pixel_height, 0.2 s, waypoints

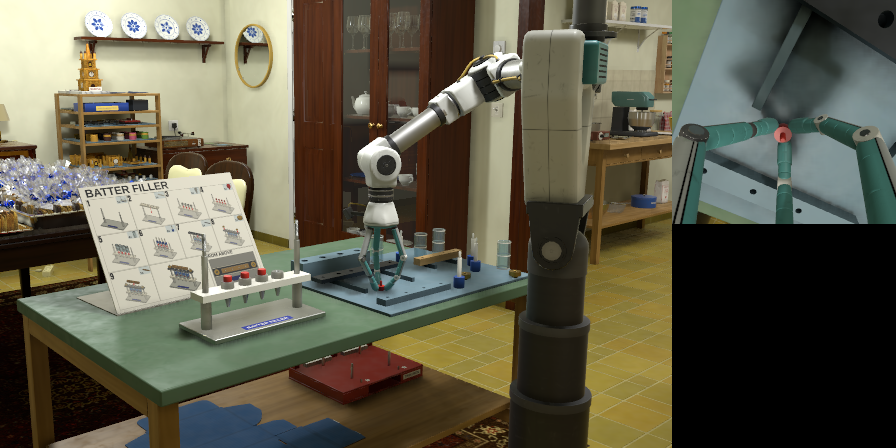R 106 483 1740, 0 100 0, 78 0 63, 14, tips 0 -13 200, 10 6 199, -12 8 200. Base. Camera 507, 0 19 98, 100 0 0

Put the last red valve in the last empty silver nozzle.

R380275047500500500486t500506498i495497498m507495498 B500500500
